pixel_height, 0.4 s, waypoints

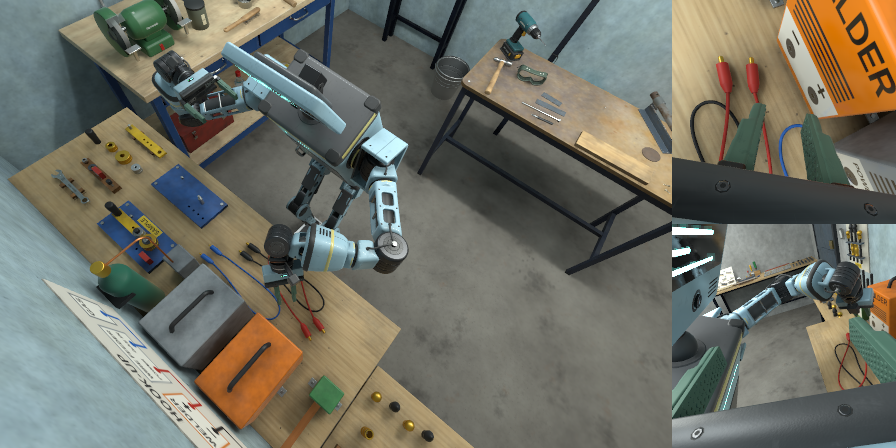R -282 733 738, 76 7 -65, -65 7 -76, 110. L -63 994 244, 10 84 -54, -97 -5 -25, 33. Base. Camera 1174, 8 89 45, 100 -9 0

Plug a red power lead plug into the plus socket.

R217105442 L298319105493468492500 B500500500
